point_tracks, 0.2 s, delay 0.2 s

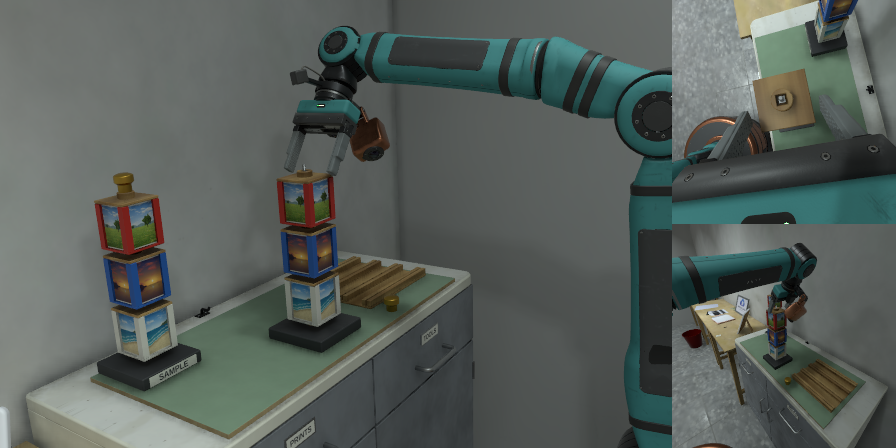R -44 -103 1151, -28 94 -21, -81 -11 58, 86. Camera 520, -6 -96 -26
0: (329.3, 104.5, 1.176)
1: (334.3, 166.8, 1.120)
2: (287.4, 163.4, 1.181)

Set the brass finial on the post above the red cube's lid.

0: (346.8, 105.8, 1.214)
1: (353.4, 166.8, 1.176)
2: (321.4, 166.1, 1.202)
